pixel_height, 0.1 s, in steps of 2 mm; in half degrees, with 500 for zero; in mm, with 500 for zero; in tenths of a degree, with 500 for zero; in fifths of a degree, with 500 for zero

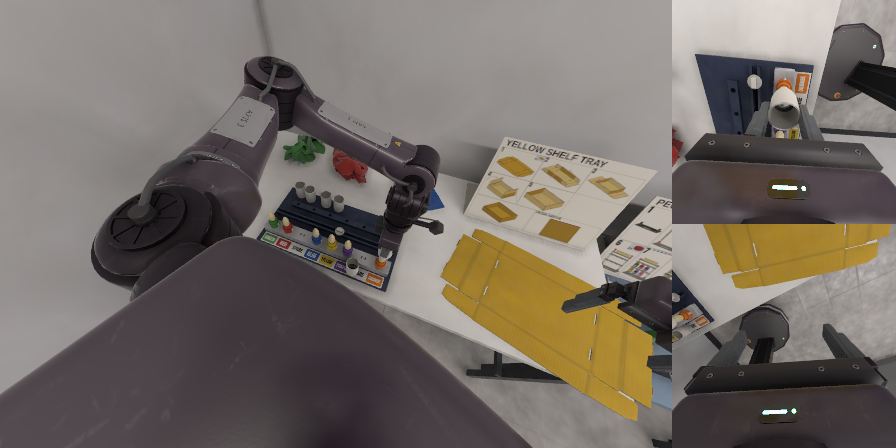R 447 401 49, 0 100 0, 72 0 -69, 110. L 143 572 293, 0 100 0, -39 0 -92, 40. Base. Head 44 57. Camera 1541, 0 84 54, 100 0 0

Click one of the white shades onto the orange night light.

R612332570 L385248478500500500490 B500500500 E499500
